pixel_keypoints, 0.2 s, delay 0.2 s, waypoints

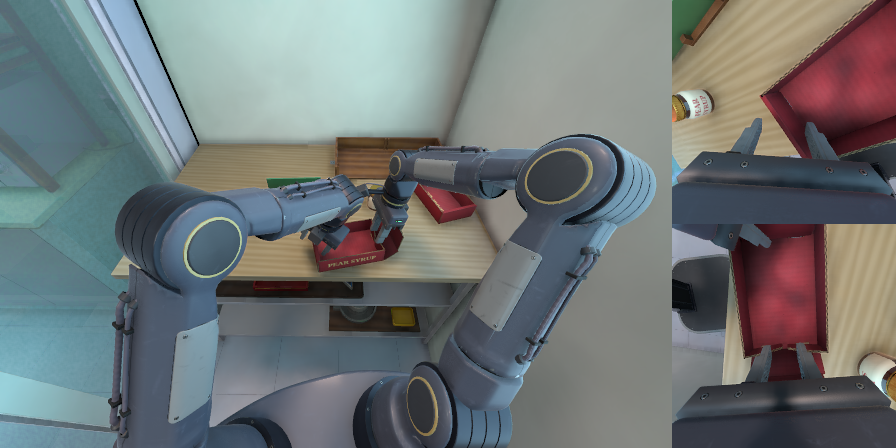R 116 25 721, -20 69 70, -22 -73 65, 36. L -59 52 701, -32 48 82, 80 60 -4, 62. Base. Camera 607, 0 -67 -74

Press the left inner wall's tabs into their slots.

R554468509543528504536503511 L489505474488546485473507503 B500500500
